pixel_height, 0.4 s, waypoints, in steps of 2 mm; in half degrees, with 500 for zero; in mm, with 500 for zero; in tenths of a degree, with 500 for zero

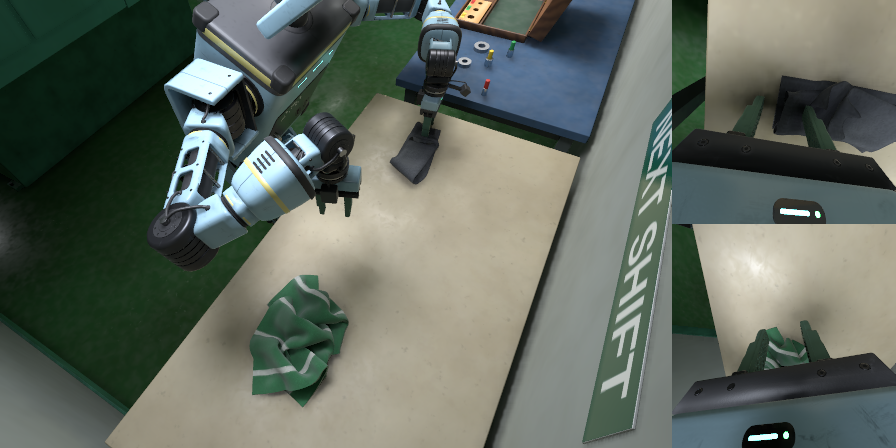R -37 723 537, 1 100 -1, 99 -1 -17, 45. L 241 894 971, -4 99 -11, -37 -11 -92, 54. Base. Camera 1730, -4 82 57, 100 5 0

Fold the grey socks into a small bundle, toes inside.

R334208503500500500500 L427127417499500500460 B500500500
